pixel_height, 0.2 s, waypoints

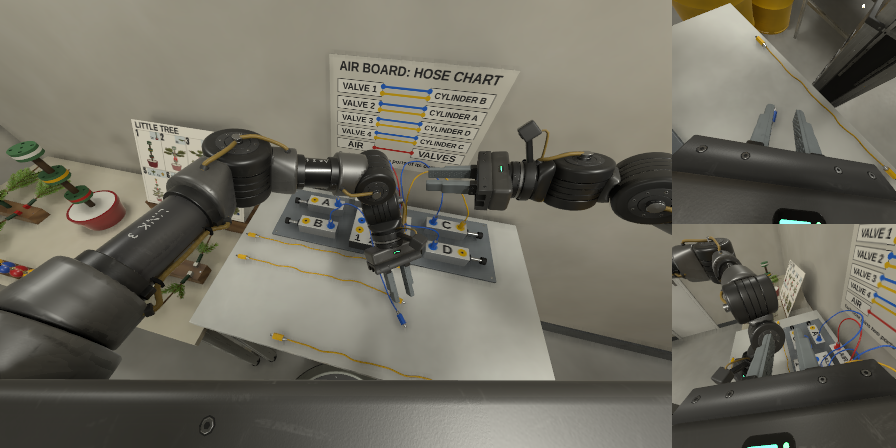R 192 316 353, -90 28 33, 34 -1 94, 28. L 150 522 200, 27 71 -66, -92 0 -38, 28. Base. Head 0 53. Camera 651, 0 79 61, 100 0 0

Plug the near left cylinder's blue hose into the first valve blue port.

R438175341498500501500 L405299104501500500500 B500500500
